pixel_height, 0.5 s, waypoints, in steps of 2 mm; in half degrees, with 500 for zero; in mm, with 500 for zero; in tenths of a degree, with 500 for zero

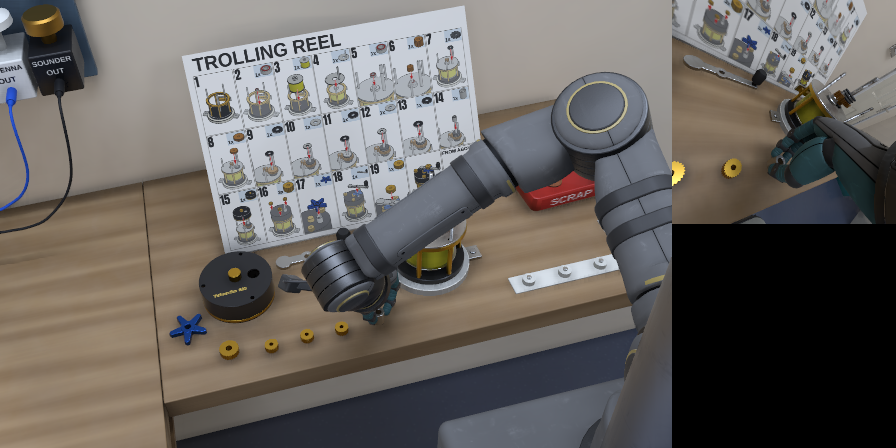R 9 810 643, 0 100 0, 51 0 86, 8, tips 13 29 104, 20 48 105, 5 50 105. Base. Camera 1658, -4 70 71, 100 6 0

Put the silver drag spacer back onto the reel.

R391208508500500500492t501511497i499494498m500494498 B500500500
